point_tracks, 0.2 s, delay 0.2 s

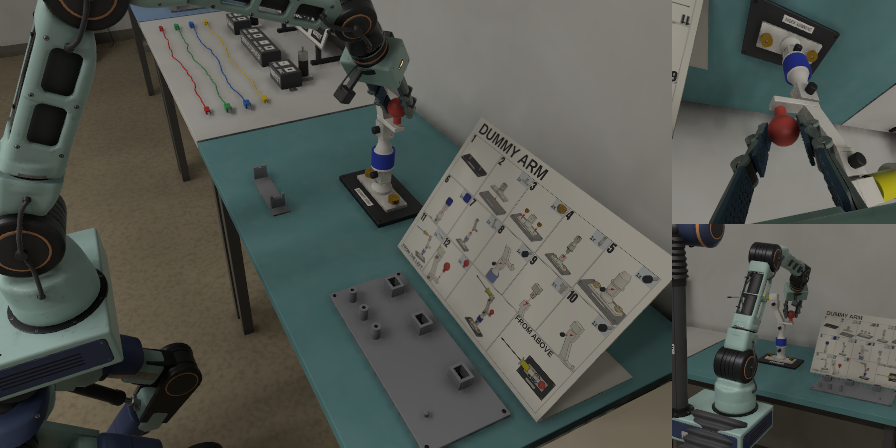R 118 -230 1010, 35 29 89, -86 -28 43, 37. Base. Camera 716, 0 -77 -64
0: (379.2, 70.0, 0.903)
1: (409.6, 107.1, 0.998)
2: (382.7, 101.7, 1.022)
base: (0.000, 0.000, 0.000)

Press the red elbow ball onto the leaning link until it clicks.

0: (379.1, 71.8, 0.905)
1: (407.7, 108.4, 1.001)
2: (384.3, 103.6, 1.022)
